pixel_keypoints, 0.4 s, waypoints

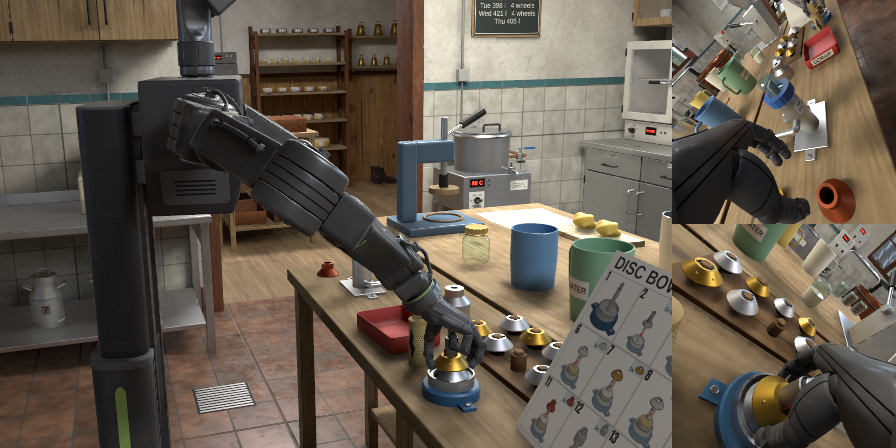R 188 224 1178, 1 97 23, 99 -3 10, 53, tips 13 7 105, 20 72 105, 5 72 105, -8 35 49, -18 35 44. L -22 11 1828, 2 97 23, -78 -12 61, 44, tips 13 -11 105, 20 -68 106, 5 -68 105, -9 -34 56, -18 -33 50. Base. Camera 546, -2 -97 -23

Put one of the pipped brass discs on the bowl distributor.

R615601500595705501631703500t500504500i500498500m500498500r500499501l500500500 L489436500480503501501507499t500500500i500500500m500500500r500500500l500500500 B500500500
